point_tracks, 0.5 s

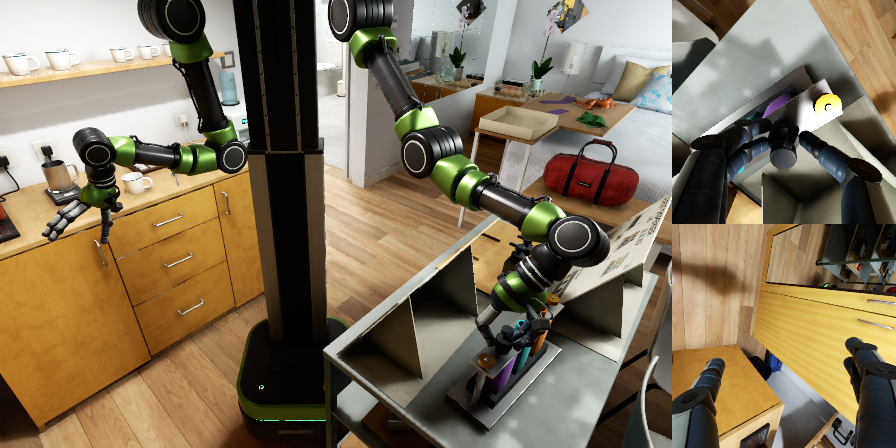R -643 31 987, -44 90 2, -29 -12 -95, 126, tips 0 -75 146, 12 74 147, -12 74 147. L 320 219 747, 1 85 52, -100 1 0, 29, tips 0 24 145, 12 -22 146, -12 -22 146. Base. Camera 744, 0 -85 -53
0: (99.5, 192.4, 0.985)
1: (103.5, 237.8, 1.057)
2: (50.4, 232.3, 0.918)
3: (0.000, -0.075, 0.146)
4: (0.012, 0.074, 0.147)
5: (-0.012, 0.074, 0.147)
10: (518.6, 290.4, 0.684)
11: (490.7, 338.7, 0.747)
12: (516.4, 338.4, 0.747)
13: (0.000, 0.024, 0.145)
14: (0.012, -0.022, 0.146)
15: (-0.012, -0.022, 0.146)
base: (0.000, 0.000, 0.000)

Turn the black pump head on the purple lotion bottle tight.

0: (99.4, 192.2, 0.985)
1: (103.4, 237.7, 1.057)
2: (50.4, 232.2, 0.918)
10: (518.8, 289.9, 0.684)
11: (488.6, 337.6, 0.748)
12: (517.6, 338.0, 0.747)
13: (0.000, 0.026, 0.146)
14: (0.012, -0.025, 0.147)
15: (-0.012, -0.025, 0.146)
base: (0.000, 0.000, -0.001)
